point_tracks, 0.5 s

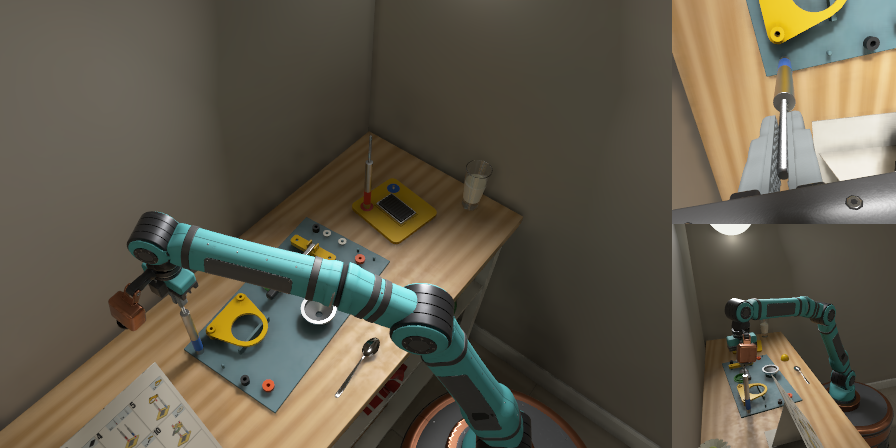R -351 169 1275, 0 63 77, 83 43 -35, 7. Base. Camera 1347, 0 -64 -77
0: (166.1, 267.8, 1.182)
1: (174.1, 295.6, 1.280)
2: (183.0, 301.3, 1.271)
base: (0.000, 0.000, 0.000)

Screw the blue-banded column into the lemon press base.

0: (164.1, 261.6, 1.165)
1: (173.5, 290.9, 1.262)
2: (180.1, 295.2, 1.255)
